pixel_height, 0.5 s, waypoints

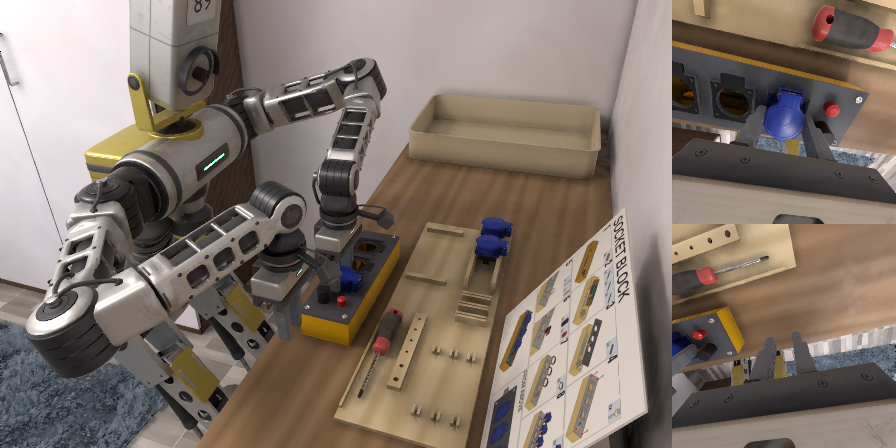R -93 576 663, 0 100 0, -40 0 -92, 24. L -14 633 863, -1 100 0, -40 0 -92, 49. Base. Camera 707, -2 51 86, 100 4 0

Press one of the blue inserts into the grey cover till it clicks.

R289324131 L340275075499500499515 B500500500
